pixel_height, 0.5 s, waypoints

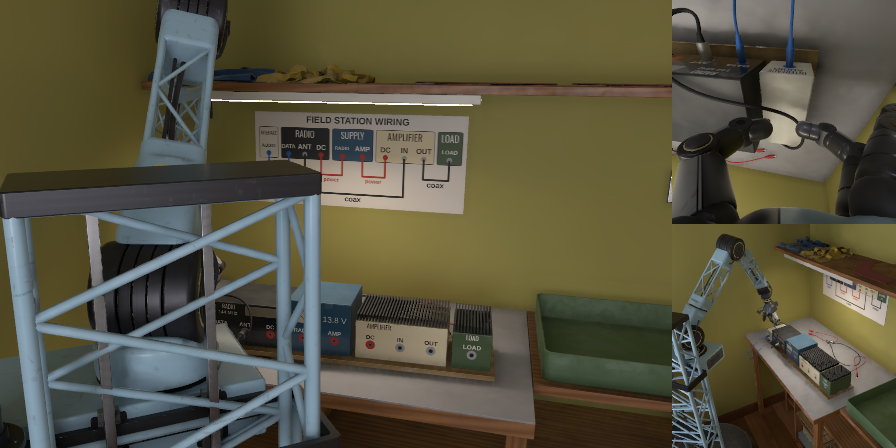R -337 507 1413, 17 98 14, -96 13 23, 28, tips 0 -26 158, 30 123 158, 0 25 160, -30 123 159. Base. Camera 636, 0 24 97, 100 -1 0

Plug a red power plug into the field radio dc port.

R196283137500500500498t500501500i500502499m500499500r500502498 B500500500
